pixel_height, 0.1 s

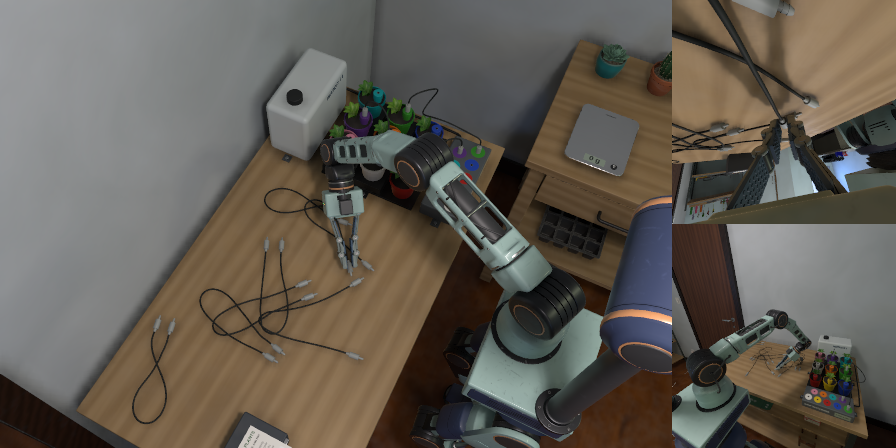R 40 1466 731, 11 67 -73, 98 5 19, 12. Base. Camera 1511, 0 87 50, 100 0 0

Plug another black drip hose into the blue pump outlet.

R343243096509492521488 B500500500
